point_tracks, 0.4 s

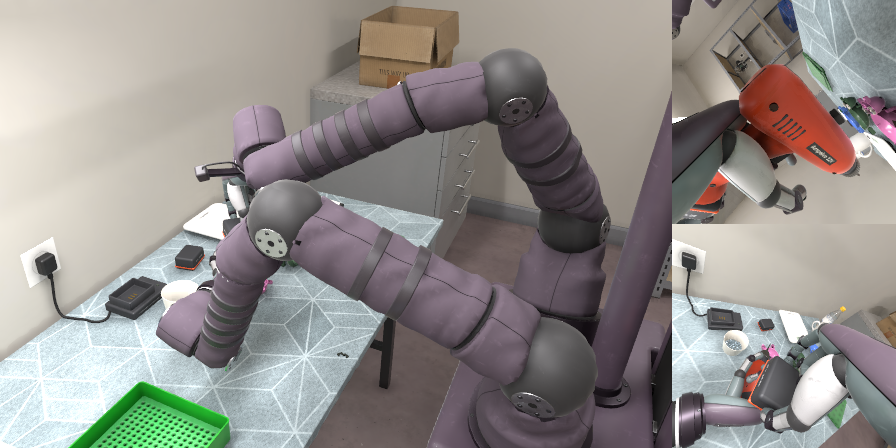R -178 11 1065, -2 87 49, -40 -46 79, 39, tips 15 5 140, 14 81 140, 7 37 66, -9 37 58, -23 36 52. L -202 61 1178, -24 -51 82, -97 9 -23, 11, tips 13 -4 139, 20 -40 133, 6 -20 80, -7 -18 71, -22 -23 102. Camera 1505, 2 -87 -50
0: (234.8, 169.6, 1.006)
1: (243.4, 236.5, 1.042)
2: (234.9, 221.6, 1.088)
3: (0.015, 0.005, 0.140)
4: (0.014, 0.081, 0.140)
5: (0.007, 0.037, 0.066)
6: (-0.009, 0.037, 0.058)
7: (-0.023, 0.036, 0.052)
10: (242.9, 288.4, 1.079)
11: (228.9, 253.7, 1.174)
12: (244.3, 252.1, 1.181)
13: (0.013, -0.004, 0.139)
14: (0.020, -0.040, 0.133)
15: (0.006, -0.020, 0.080)
16: (-0.007, -0.018, 0.071)
17: (-0.022, -0.023, 0.102)

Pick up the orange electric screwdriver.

0: (235.4, 168.3, 1.004)
1: (242.8, 233.1, 1.048)
2: (236.4, 221.7, 1.082)
3: (0.014, 0.043, 0.133)
4: (0.019, 0.041, 0.127)
5: (0.007, 0.036, 0.066)
10: (242.0, 288.8, 1.078)
11: (231.2, 253.8, 1.175)
12: (241.1, 252.8, 1.179)
13: (0.014, -0.019, 0.140)
15: (0.006, -0.023, 0.075)
16: (-0.007, -0.021, 0.068)
17: (-0.021, -0.020, 0.096)
